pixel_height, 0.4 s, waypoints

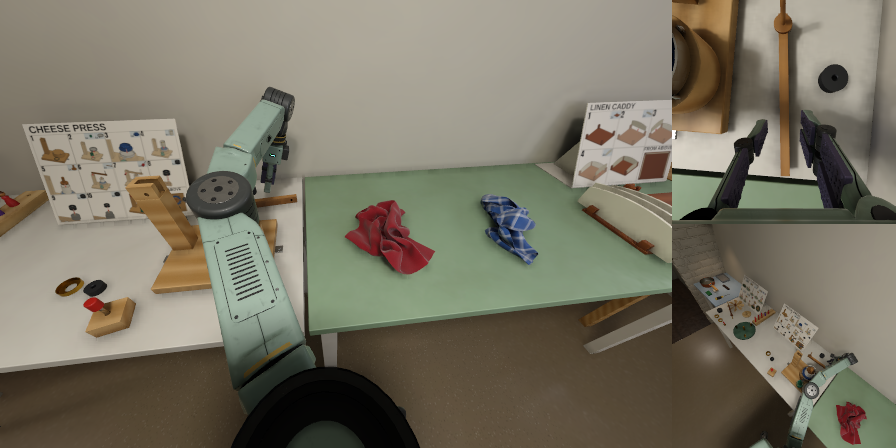R -226 411 633, -31 95 -6, -20 0 98, 42. Base. Head -6 43. Camera 501, 0 69 73, 100 0 0

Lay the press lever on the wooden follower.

R267188068500498499500 B500500500
